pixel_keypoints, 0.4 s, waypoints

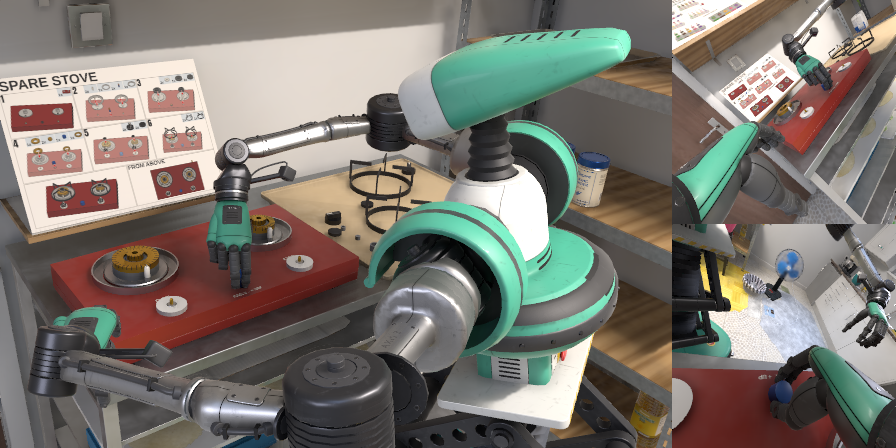R -174 96 1243, -6 89 45, 11 45 -89, 24, tips 14 24 124, 24 61 126, 7 63 125, -10 41 57, -21 41 51. L -316 192 946, -11 65 75, 11 76 -64, 90, tips 15 6 125, 21 -99 126, 4 -99 125, -12 -100 122, -28 -99 104. Base. Camera 729, 5 -89 -44

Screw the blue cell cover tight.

R402487500408572492397581507t503521495i498488496m499491496r500502499l500500500 L259635500t500500500i500500500m500500500r500500500l500499500 B500500500
